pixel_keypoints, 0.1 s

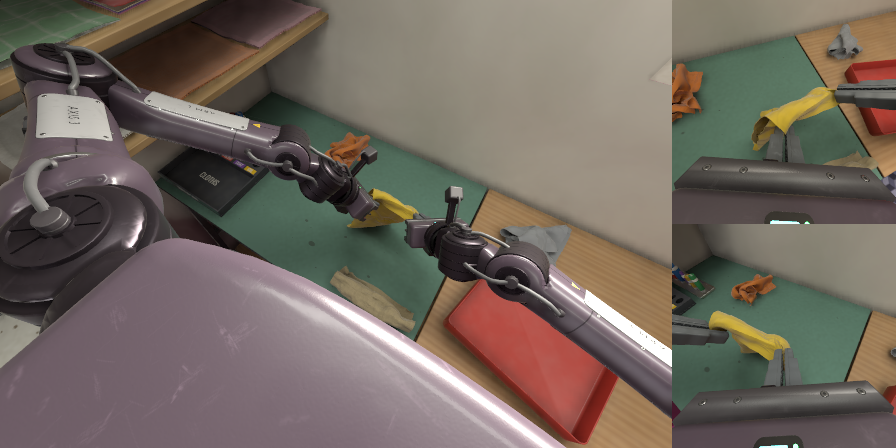R 195 -12 631, -4 -30 95, 100 -4 2, 3. L 89 -50 657, 56 14 82, 48 75 -45, 3. Base. Head 35 59. Camera 754, 0 -51 -86

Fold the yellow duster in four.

R595521473573491478586491475 L503439499536463488530449494 B500500500
